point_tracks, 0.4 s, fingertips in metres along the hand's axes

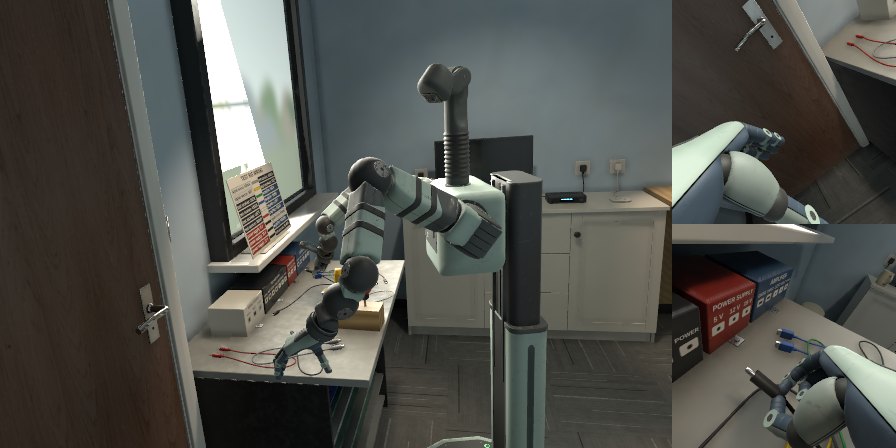R -85 197 1933, -39 88 27, 23 -20 95, 0, tips 14 30 90, 16 45 91, 6 38 53, -9 37 47. L -66 305 1037, 11 91 41, 99 -4 -17, 81, tips 13 10 103, 18 -89 104, 3 -90 105, -11 -90 102. Base. Camera 739, -8 -96 -25
0: (325.1, 246.8, 1.900)
1: (312.7, 274.1, 1.923)
2: (314.1, 272.6, 1.942)
3 thumb: (0.014, 0.030, 0.090)
4 index: (0.016, 0.045, 0.091)
5 middle: (0.006, 0.038, 0.053)
6 ring: (-0.009, 0.037, 0.047)
10: (295.7, 320.7, 0.988)
11: (327.1, 368.1, 1.028)
12: (280.5, 367.6, 1.045)
13 thumb: (0.013, 0.010, 0.103)
14 index: (0.018, -0.089, 0.104)
15 middle: (0.003, -0.090, 0.105)
16 ring: (-0.011, -0.090, 0.102)
base: (0.000, 0.000, 0.000)

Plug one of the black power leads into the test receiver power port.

0: (315.9, 252.8, 1.928)
1: (303.9, 279.5, 1.953)
2: (305.4, 277.9, 1.972)
3 thumb: (0.015, 0.039, 0.086)
4 index: (0.017, 0.038, 0.087)
10: (295.8, 320.8, 0.988)
11: (327.1, 368.2, 1.028)
12: (280.5, 367.7, 1.045)
